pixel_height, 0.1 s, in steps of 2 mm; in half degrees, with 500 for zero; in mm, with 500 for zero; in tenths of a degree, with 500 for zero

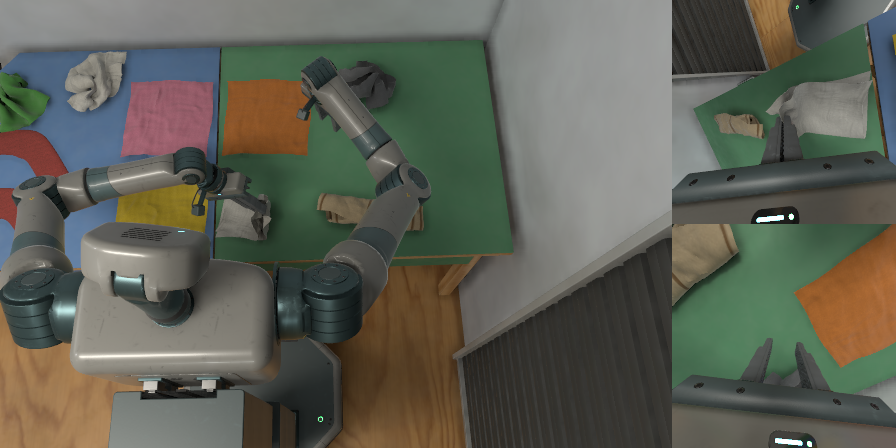R -6 1434 820, 9 99 10, -72 0 69, 43. L -190 1441 561, 53 85 -7, -84 53 13, 2. Base. Camera 2357, 1 94 34, 100 -1 0

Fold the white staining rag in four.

R329120461 L254208456499501490498 B500500500
